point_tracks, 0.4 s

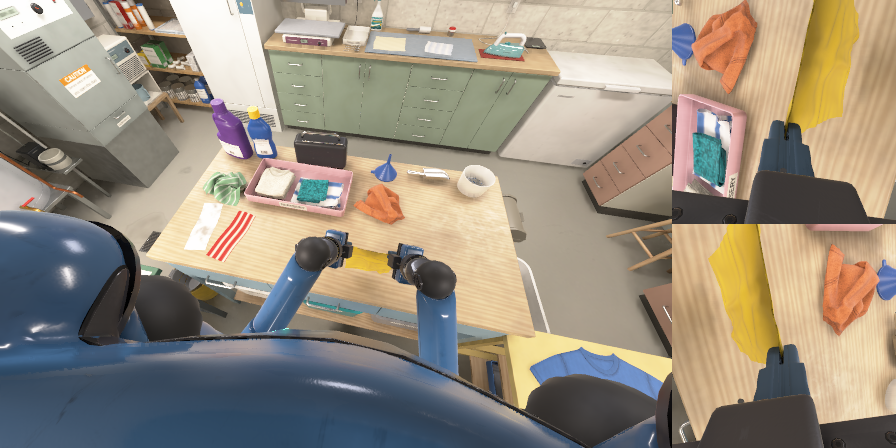R 171 95 670, -12 -7 99, 19 -98 -5, 2. L 32 66 692, 37 1 93, -18 98 6, 2. Base. Camera 850, 0 -53 -85
0: (410.4, 265.1, 0.551)
1: (391.6, 258.2, 0.671)
2: (393.1, 251.1, 0.670)
10: (330.4, 248.2, 0.580)
11: (344.7, 247.9, 0.693)
12: (346.0, 241.0, 0.691)
base: (0.000, 0.000, 0.000)

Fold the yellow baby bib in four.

0: (410.1, 261.6, 0.562)
1: (391.5, 255.9, 0.681)
2: (392.9, 249.3, 0.680)
10: (331.6, 245.2, 0.590)
11: (345.4, 245.9, 0.703)
12: (346.6, 239.6, 0.702)
